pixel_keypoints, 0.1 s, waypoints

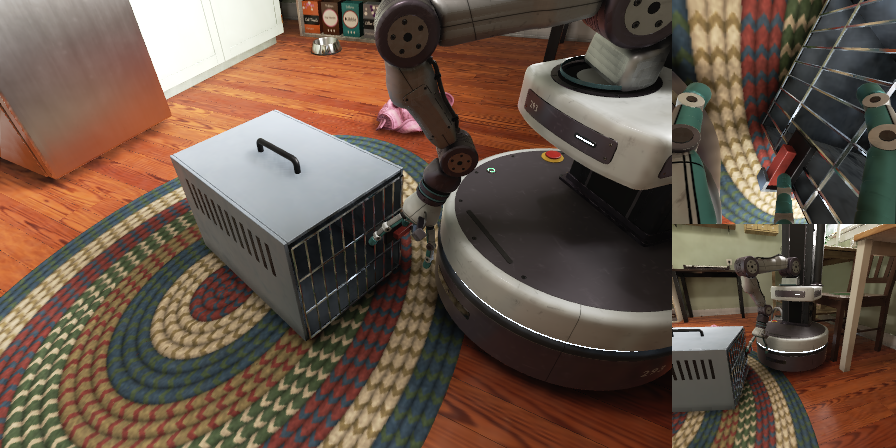R 140 37 840, -31 70 64, -67 -64 38, 119, tips 0 -69 123, 59 34 123, -59 34 123. Camera 775, -8 -75 -65

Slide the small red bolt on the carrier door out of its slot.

R588467515588562515540496515
